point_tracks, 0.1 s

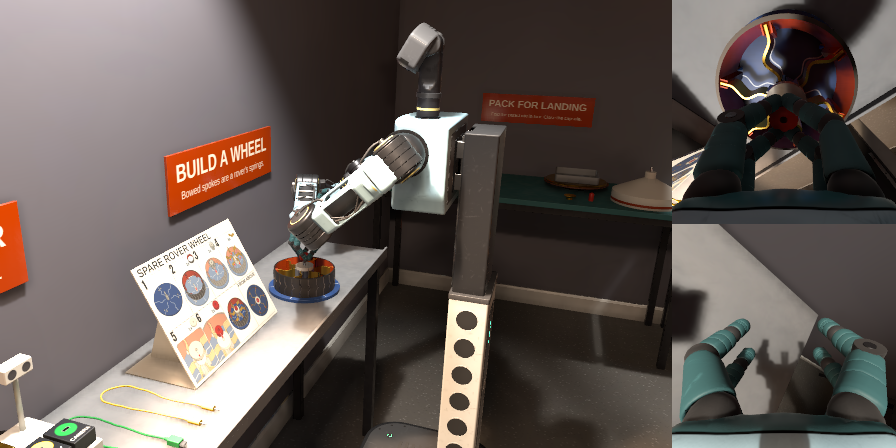R -50 -42 2104, -60 60 52, -14 -73 67, 69, tips 19 -43 131, 19 43 131, -19 43 131, -19 -43 131. L -97 94 1845, -5 95 30, 90 -8 43, 0, tips 20 4 131, 19 -9 132, -19 -5 130, -19 6 131. Base. Camera 762, 2 -95 -30
0: (341.4, 189.6, 2.041)
1: (322.3, 220.3, 2.074)
2: (319.1, 202.2, 2.134)
3: (0.019, -0.043, 0.131)
4: (0.019, 0.043, 0.131)
5: (-0.019, 0.043, 0.131)
6: (-0.019, -0.043, 0.131)
10: (305.0, 216.4, 1.808)
11: (306.5, 253.2, 1.849)
12: (300.5, 253.9, 1.840)
13: (0.020, 0.004, 0.131)
14: (0.019, -0.009, 0.132)
15: (-0.019, -0.005, 0.130)
16: (-0.019, 0.006, 0.131)
base: (0.000, 0.000, 0.000)

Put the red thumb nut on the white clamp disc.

0: (341.4, 189.6, 2.041)
1: (322.3, 220.4, 2.074)
2: (319.1, 202.1, 2.134)
4: (0.019, 0.042, 0.131)
5: (-0.019, 0.042, 0.132)
10: (305.1, 217.7, 1.811)
11: (306.4, 254.6, 1.850)
12: (300.5, 255.2, 1.842)
13: (0.019, -0.007, 0.125)
14: (0.019, 0.010, 0.123)
15: (-0.019, 0.009, 0.123)
16: (-0.019, -0.010, 0.122)
